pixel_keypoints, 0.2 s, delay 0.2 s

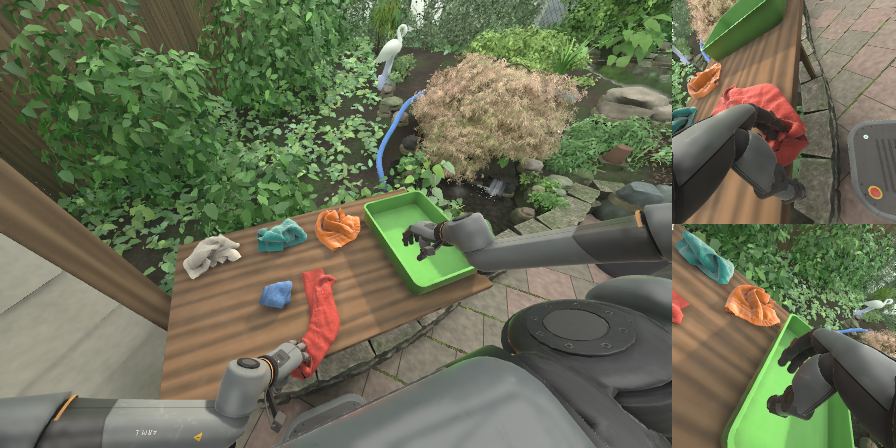R 246 79 705, 0 68 73, -33 -69 64, 45, tips 16 16 124, 26 77 125, 6 78 125, -15 78 121. L -123 403 603, -11 77 63, -57 47 -67, 78, tips 16 -3 124, 28 -98 124, 6 -97 124, -17 -91 121. Base. Camera 745, 0 -68 -73

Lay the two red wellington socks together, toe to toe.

R588497500584550496570523505t500500500i500500500m500500500r500500500 L447710483439755510466698500t500504500i500499500m500499500r500496500 B500500500
